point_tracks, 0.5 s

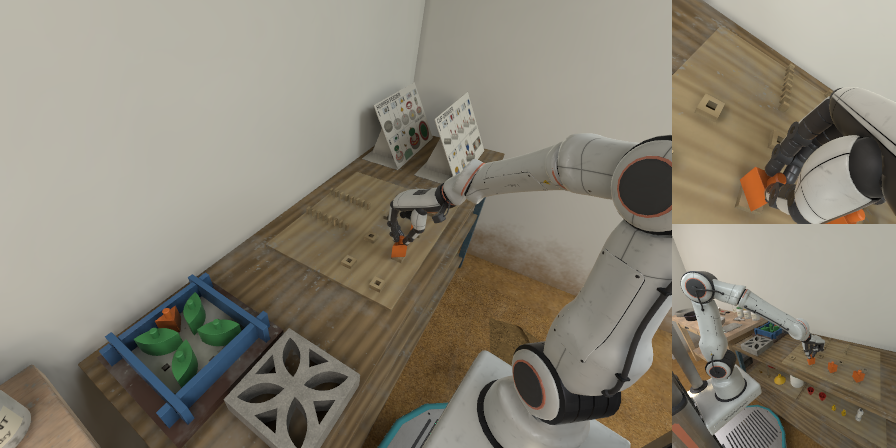R 198 39 969, -4 75 67, -72 -49 50, 5, tips 21 52 177, 34 79 178, 9 79 178, -14 57 90, -30 56 80. Base. Camera 736, 1 -78 -63
0: (409.4, 204.5, 0.889)
1: (404.9, 238.1, 0.963)
2: (398.0, 233.9, 0.975)
3: (0.021, 0.052, 0.177)
4: (0.034, 0.079, 0.178)
5: (0.009, 0.079, 0.178)
6: (-0.014, 0.057, 0.090)
7: (-0.030, 0.056, 0.080)
base: (0.000, 0.000, 0.000)

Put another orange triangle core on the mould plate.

0: (410.2, 190.3, 0.856)
1: (404.7, 225.8, 0.931)
2: (399.0, 222.5, 0.940)
3: (0.022, 0.064, 0.173)
4: (0.032, 0.072, 0.176)
5: (0.009, 0.072, 0.175)
6: (-0.014, 0.058, 0.083)
7: (-0.030, 0.058, 0.075)
